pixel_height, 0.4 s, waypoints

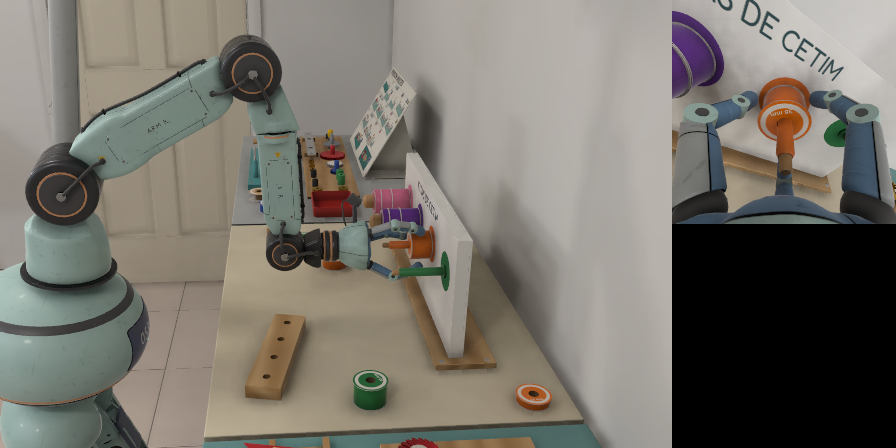R 157 580 1297, 100 1 7, 7 0 -100, 66, tips 0 -41 147, 35 20 147, -35 21 146. Base. Camera 729, 0 38 92, 100 -1 0

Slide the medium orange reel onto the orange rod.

R374240156479514537508t500496500i504502500m497501500 B500500500
